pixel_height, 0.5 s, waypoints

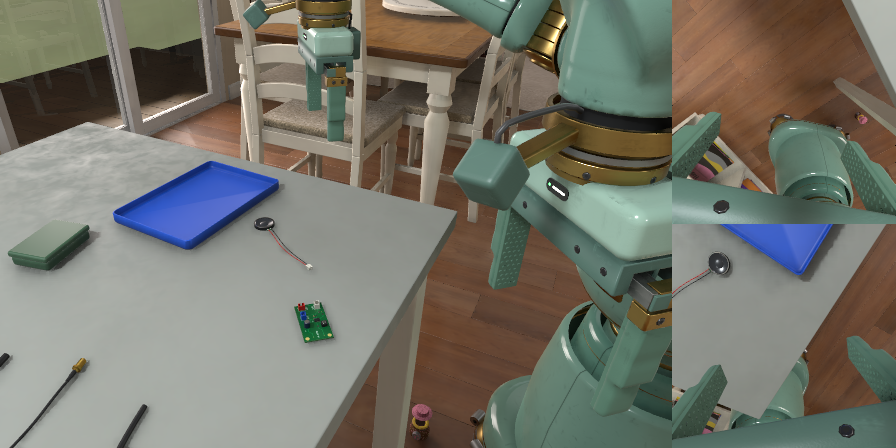R -12 245 685, 1 100 1, -26 0 97, 110. L 150 238 261, 1 100 0, -26 0 97, 110. Camera 371, 1 52 85, 100 -2 0

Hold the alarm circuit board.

R325121116500500501500 L552333124500500501500
